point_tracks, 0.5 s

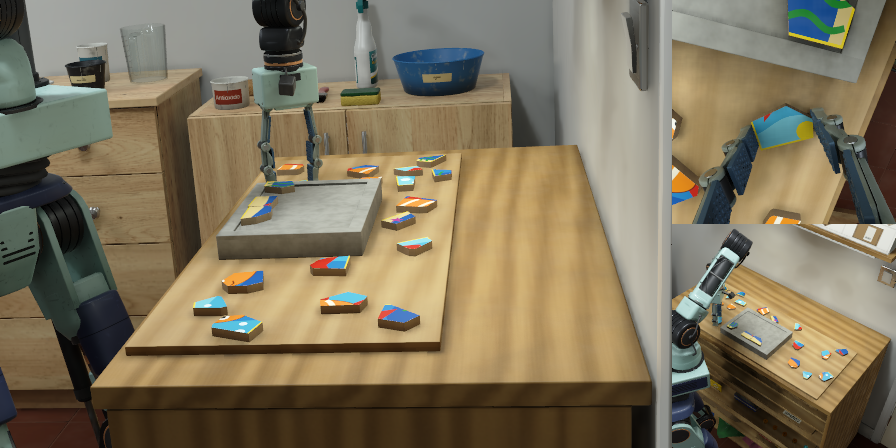R -73 -81 1851, 6 95 30, -93 16 -32, 59. Base. Camera 491, -7 -95 -29
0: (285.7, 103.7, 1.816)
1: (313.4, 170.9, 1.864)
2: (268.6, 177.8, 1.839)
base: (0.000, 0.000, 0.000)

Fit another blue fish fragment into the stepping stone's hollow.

0: (290.3, 69.4, 1.740)
1: (317.6, 142.6, 1.774)
2: (274.4, 144.8, 1.778)
